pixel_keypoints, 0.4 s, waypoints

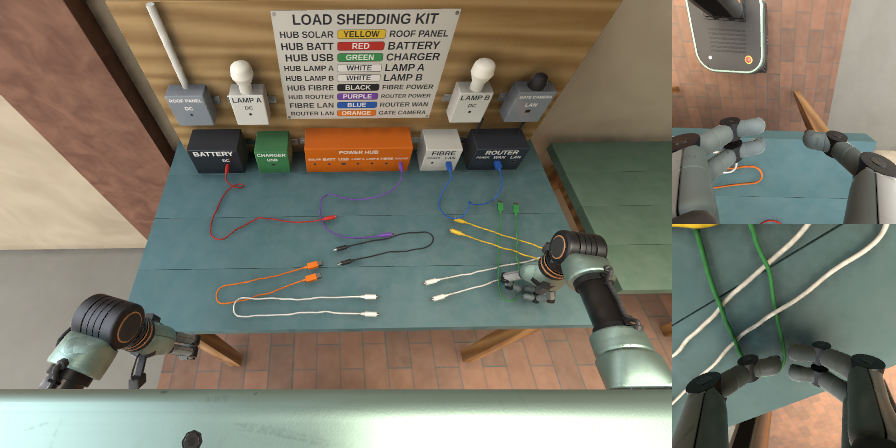R 463 171 837, 0 52 85, 92 33 -21, 5, tips 0 -11 125, 12 11 128, -12 11 128. L -343 269 703, 0 52 85, -100 0 0, 36, tips 0 27 129, 12 -26 131, -12 -26 131. Base. Head 0 58. Camera 817, 0 -52 -85

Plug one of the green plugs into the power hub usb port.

R702577518671599517685608514t500493504i500504502m500504502 L311668499323688499352688500t500500501i500500500m500499500 B500500500 E499499
